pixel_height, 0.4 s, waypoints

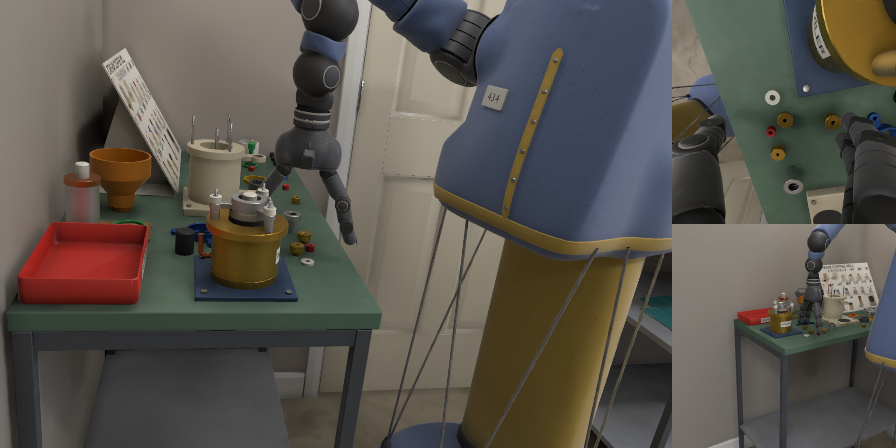R -19 346 953, 0 100 0, -100 0 2, 152, tips 0 -89 178, 15 86 180, -15 84 180. Camera 400, 4 33 94, 99 -13 0

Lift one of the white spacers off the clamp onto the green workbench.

R299224059500500500491t500508499i500493498m500494498
